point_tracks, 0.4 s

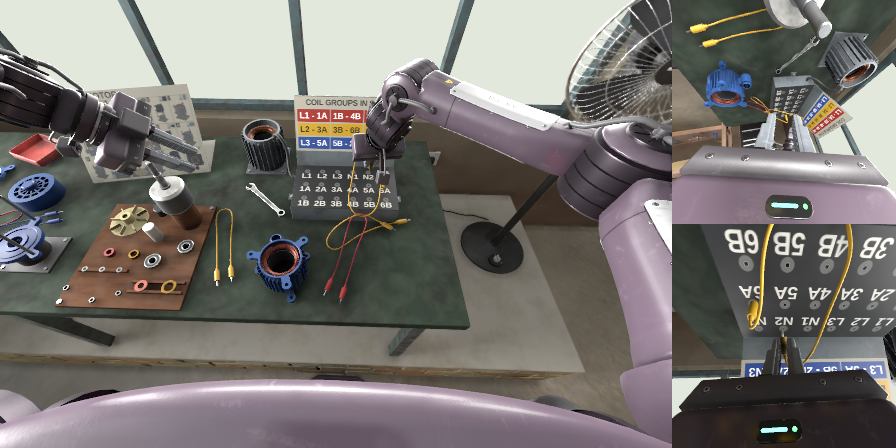R 88 -158 713, -4 14 99, -100 8 -5, 8. L -269 -119 507, 61 21 76, -7 -95 32, 24. Base. Head 2 55. Camera 586, 0 -58 -82
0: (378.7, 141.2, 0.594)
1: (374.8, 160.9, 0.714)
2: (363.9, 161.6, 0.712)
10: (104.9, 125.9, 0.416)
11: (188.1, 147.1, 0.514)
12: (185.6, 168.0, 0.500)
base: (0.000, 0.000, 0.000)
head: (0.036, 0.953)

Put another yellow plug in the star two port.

0: (379.1, 145.6, 0.594)
1: (373.2, 161.5, 0.714)
2: (365.4, 161.9, 0.713)
10: (104.8, 125.9, 0.416)
11: (188.0, 147.2, 0.514)
12: (185.5, 168.1, 0.500)
head: (0.037, 0.953)
